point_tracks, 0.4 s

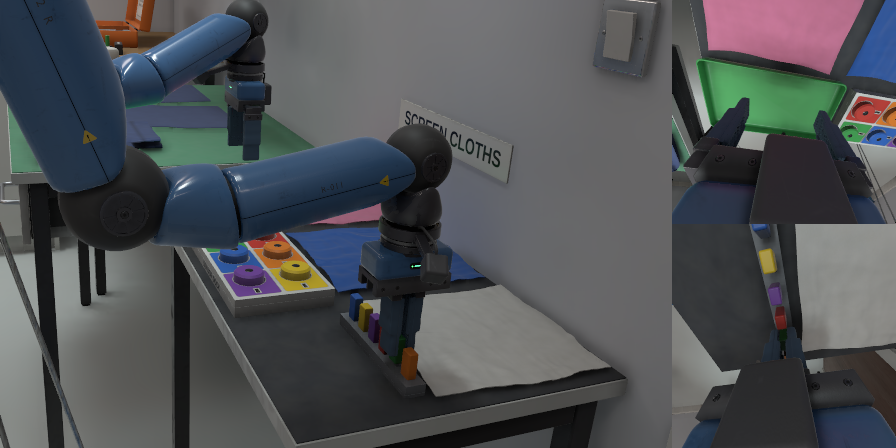R 73 138 885, -7 94 34, 92 -8 39, 11. L -170 -142 1365, -7 94 34, 38 34 -86, 94. Base. Camera 472, 7 -94 -34
0: (406.7, 245.9, 0.844)
1: (385.0, 341.7, 0.879)
2: (408.0, 338.1, 0.891)
10: (243.8, 79.3, 1.324)
11: (250.6, 153.2, 1.316)
12: (233.9, 137.6, 1.414)
base: (0.000, 0.000, 0.000)

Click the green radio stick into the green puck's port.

0: (407.6, 234.2, 0.839)
1: (389.5, 330.4, 0.876)
2: (404.7, 328.1, 0.884)
10: (243.6, 79.2, 1.324)
11: (250.5, 153.2, 1.316)
12: (233.7, 137.5, 1.414)
